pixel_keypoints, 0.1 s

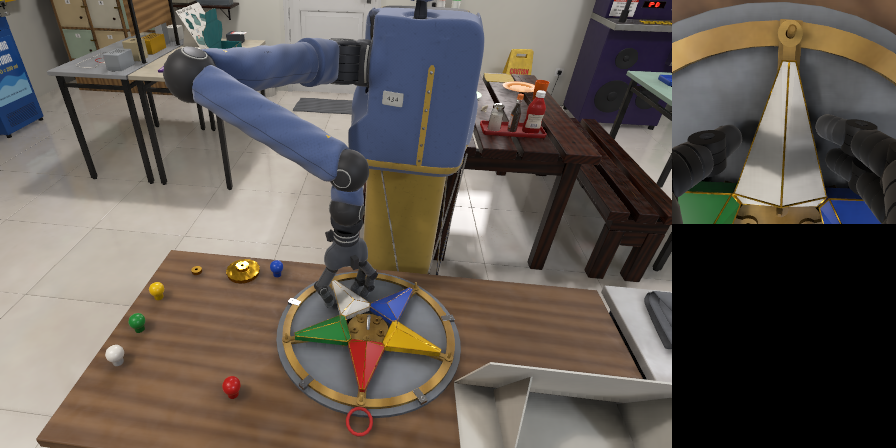R 24 181 1128, 0 82 58, 88 -28 39, 67, tips 0 -47 177, 15 36 178, -15 48 178. Base. Camera 830, 1 -82 -57

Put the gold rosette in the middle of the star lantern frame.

R509549500495610501521595499t500502500i500499500m500498500 B500500500
